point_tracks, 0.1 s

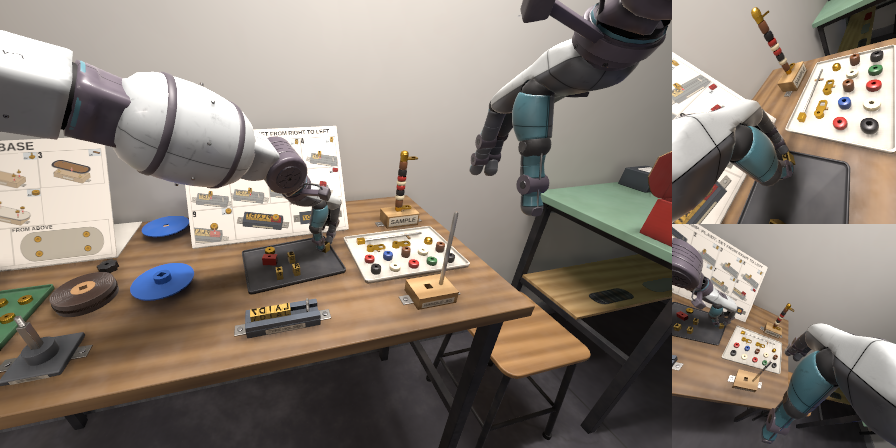R 231 -60 406, 0 88 48, 3 -48 88, 119, tips 21 -14 152, 30 130 154, 6 130 155. L -28 41 740, 0 88 48, -50 41 -76, 3, tips 21 -40 153, 24 -74 155, 8 -54 88. Camera 424, 0 -88 -48
0: (530.3, 82.7, 0.349)
1: (530.6, 199.8, 0.345)
2: (481.9, 163.8, 0.467)
3: (0.021, -0.014, 0.152)
4: (0.030, 0.130, 0.154)
5: (0.006, 0.130, 0.155)
10: (322.6, 195.1, 0.682)
11: (321.3, 241.5, 0.731)
12: (326.2, 237.3, 0.748)
13: (0.021, -0.040, 0.153)
14: (0.024, -0.074, 0.155)
15: (0.008, -0.054, 0.088)

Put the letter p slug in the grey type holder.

0: (530.2, 82.6, 0.348)
1: (530.5, 199.7, 0.345)
2: (481.8, 163.8, 0.467)
10: (322.0, 188.3, 0.671)
11: (321.1, 235.6, 0.721)
12: (325.3, 232.0, 0.736)
13: (0.022, -0.051, 0.151)
14: (0.025, -0.064, 0.152)
15: (0.008, -0.054, 0.085)
